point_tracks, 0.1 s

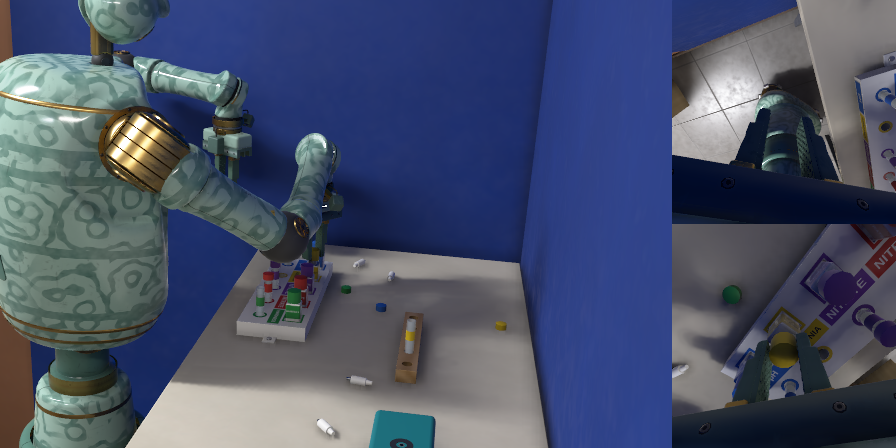R -47 59 1879, -6 95 32, -73 18 -66, 25. L -246 -90 2016, -6 95 32, 77 24 -60, 28. Base. Camera 731, 5 -95 -31
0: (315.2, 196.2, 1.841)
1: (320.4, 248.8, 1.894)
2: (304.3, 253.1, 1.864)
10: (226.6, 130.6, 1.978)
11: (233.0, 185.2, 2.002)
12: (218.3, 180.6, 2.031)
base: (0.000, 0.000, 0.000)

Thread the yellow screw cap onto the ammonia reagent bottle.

0: (315.0, 197.9, 1.842)
1: (316.4, 251.7, 1.886)
2: (308.9, 253.6, 1.873)
10: (226.6, 130.7, 1.979)
11: (233.0, 185.2, 2.002)
12: (218.3, 180.6, 2.031)
